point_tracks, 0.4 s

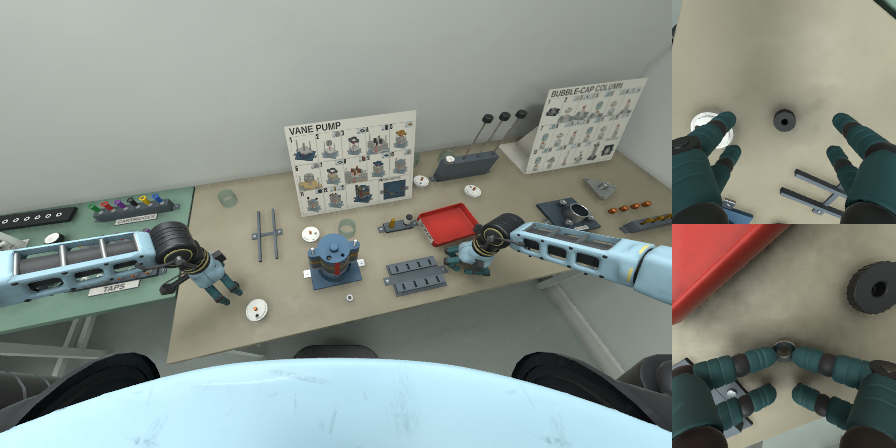R 391 136 709, 0 54 84, 95 25 -17, 12, tips 19 -14 109, 19 14 109, -19 14 109, -19 -14 109. L -307 158 610, 0 54 84, -66 -63 41, 89, tips 18 53 131, 19 -52 131, -19 -52 131, -19 52 132. Base. Head 0 57. Camera 1447, 0 -54 -84
0: (478.9, 249.0, 0.608)
1: (453.4, 264.5, 0.712)
2: (463.8, 267.3, 0.706)
3: (0.019, -0.014, 0.109)
4: (0.019, 0.014, 0.109)
5: (-0.019, 0.014, 0.109)
6: (-0.019, -0.014, 0.109)
10: (199.6, 264.0, 0.509)
11: (213.3, 266.9, 0.632)
12: (231.7, 296.3, 0.588)
13: (0.018, 0.053, 0.131)
14: (0.019, -0.052, 0.131)
15: (-0.019, -0.052, 0.131)
16: (-0.019, 0.052, 0.132)
base: (0.000, 0.000, 0.000)
head: (-0.001, 0.995)

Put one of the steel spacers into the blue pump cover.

0: (479.1, 249.0, 0.608)
1: (453.4, 264.4, 0.712)
2: (463.9, 267.4, 0.706)
4: (0.019, 0.015, 0.109)
5: (-0.019, 0.006, 0.109)
6: (-0.019, -0.006, 0.109)
10: (199.5, 264.1, 0.509)
11: (213.3, 266.9, 0.632)
12: (231.6, 296.3, 0.588)
14: (0.019, -0.053, 0.131)
16: (-0.019, 0.052, 0.131)
head: (-0.003, 0.996)
